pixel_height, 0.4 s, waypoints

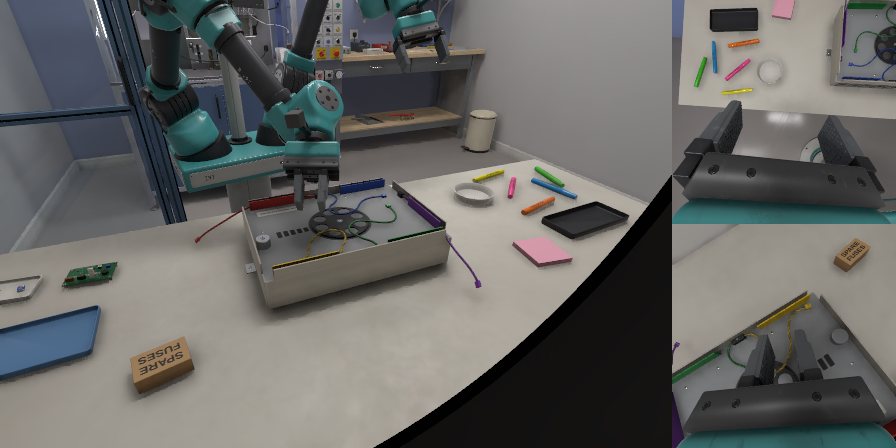R -46 278 531, -4 63 -78, -100 0 5, 28. L 216 105 942, 29 79 -53, -95 17 -27, 94. Camera 422, 0 52 85, 100 1 0

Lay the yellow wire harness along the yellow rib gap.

R307246082500499500500 L424058317
